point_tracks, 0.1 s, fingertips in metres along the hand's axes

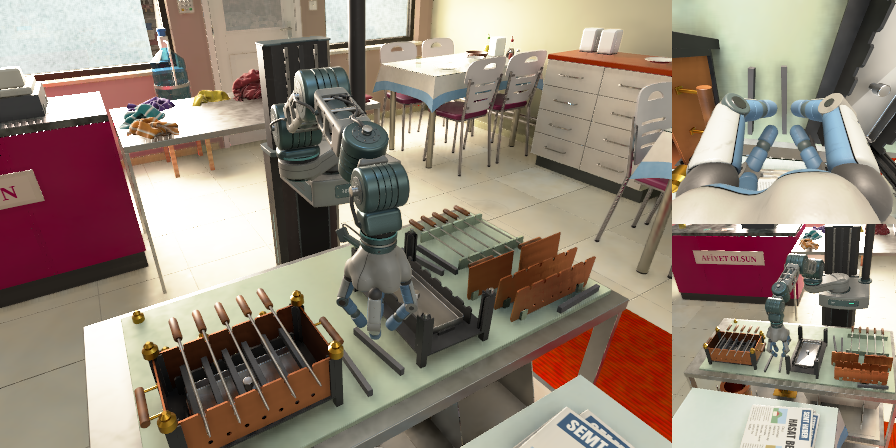R 72 172 785, 3 87 49, 99 5 -15, 32, tips 0 -26 157, 26 0 157, 0 26 157, -26 0 157. Base. Camera 623, -3 -87 -49
0: (376.8, 263.8, 0.727)
1: (360.9, 318.0, 0.789)
2: (390.2, 320.6, 0.781)
3 thumb: (0.000, -0.026, 0.157)
4 index: (0.026, 0.000, 0.157)
5 middle: (0.000, 0.026, 0.157)
6 ring: (-0.026, 0.000, 0.157)
base: (0.000, 0.000, 0.000)

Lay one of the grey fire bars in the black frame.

0: (376.7, 265.4, 0.728)
1: (361.0, 319.5, 0.791)
2: (390.1, 322.0, 0.783)
